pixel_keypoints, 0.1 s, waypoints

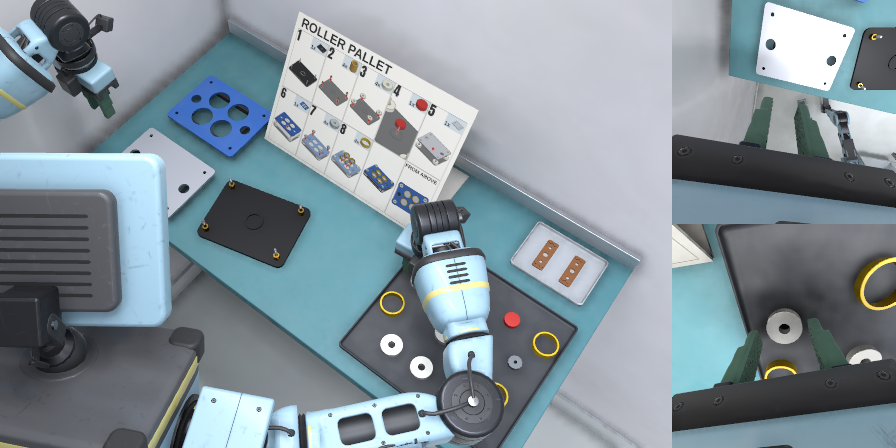R 168 98 1318, 1 49 87, 84 47 -27, 53. L -437 -220 1263, 2 49 87, 79 52 -31, 27. Base. Camera 1231, -2 -50 -87

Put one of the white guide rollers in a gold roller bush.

R590538512568565511600593511 L244256500 B500500500
